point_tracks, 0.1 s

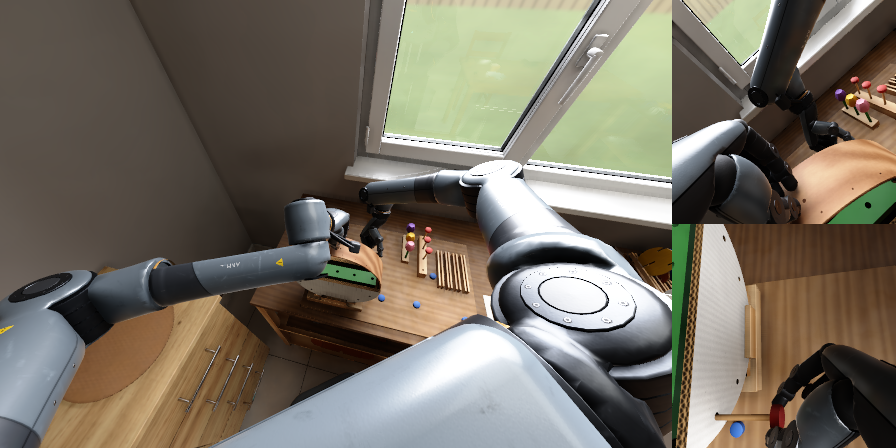R 143 106 799, 28 96 -4, -58 20 79, 7, tips 17 30 123, 25 63 124, 6 45 64, -14 43 56. L 5 47 594, 1 64 77, -35 72 -59, 5, tips 17 -36 124, 24 -58 124, 6 -58 124, -13 -40 67. Base. Head -22 51. Camera 820, 0 -63 -77
0: (365.5, 220.5, 0.804)
1: (377.8, 252.4, 0.789)
2: (372.3, 253.1, 0.810)
3: (0.017, 0.030, 0.123)
4: (0.025, 0.063, 0.124)
5: (0.006, 0.045, 0.064)
6: (-0.014, 0.043, 0.056)
10: (336.4, 209.8, 0.501)
11: (335.1, 244.4, 0.586)
12: (338.4, 237.1, 0.601)
13: (0.017, -0.036, 0.124)
14: (0.024, -0.058, 0.124)
15: (0.006, -0.058, 0.124)
16: (-0.013, -0.040, 0.067)
base: (0.000, 0.000, 0.000)
head: (-0.386, 0.885)

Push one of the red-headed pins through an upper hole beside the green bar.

0: (364.6, 225.4, 0.791)
1: (376.3, 258.1, 0.778)
2: (372.2, 258.5, 0.794)
3: (0.022, 0.051, 0.116)
4: (0.023, 0.041, 0.115)
5: (0.006, 0.045, 0.063)
6: (-0.013, 0.043, 0.056)
10: (336.1, 212.4, 0.509)
11: (334.4, 246.7, 0.593)
12: (338.1, 238.5, 0.610)
13: (0.017, -0.033, 0.124)
head: (-0.385, 0.886)
